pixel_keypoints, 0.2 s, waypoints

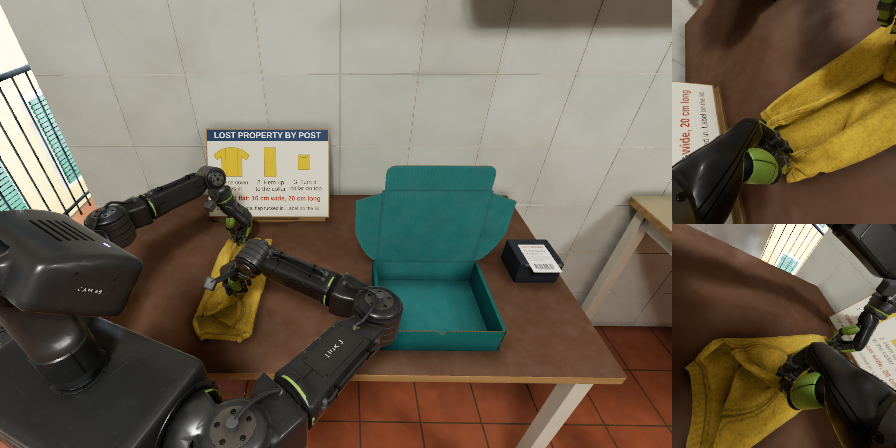R -260 189 973, 0 80 60, -68 -44 58, 0, tips 15 53 119, 24 58 126, 4 58 126, -12 51 122, -28 53 109. L -325 49 1184, -33 77 54, -94 -22 -26, 0, tips 19 -52 120, 23 -62 127, 3 -49 122, -13 -50 122, -28 -52 109. Base. Camera 1572, -1 -80 -60

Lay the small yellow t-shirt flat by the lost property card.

R395556500405610498400602502t500482505i498502500m500503499r500508499l500510500 L407477500396520499405523501t496517504i498503498m501489503r500490499l500491500 B500500500
